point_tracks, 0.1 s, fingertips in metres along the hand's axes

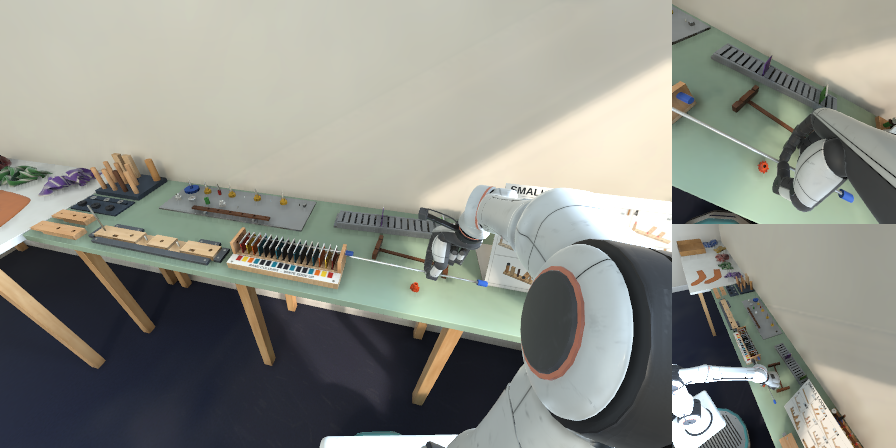R 258 140 751, -22 87 43, 27 -37 89, 0, tips 25 56 155, 27 75 157, 10 63 90, -14 61 80, -32 59 73. Camera 643, 0 -78 -62
0: (444.1, 236.4, 0.700)
1: (427.2, 274.8, 0.742)
2: (427.0, 271.0, 0.760)
3 thumb: (0.025, 0.056, 0.155)
4 index: (0.027, 0.075, 0.157)
5 middle: (0.010, 0.063, 0.090)
6 ring: (-0.014, 0.061, 0.080)
7 little: (-0.032, 0.059, 0.073)

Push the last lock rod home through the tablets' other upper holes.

0: (442.9, 240.0, 0.706)
1: (426.3, 277.8, 0.749)
2: (426.1, 273.9, 0.767)
3 thumb: (0.026, 0.063, 0.151)
4 index: (0.028, 0.068, 0.152)
7 little: (-0.031, 0.059, 0.073)
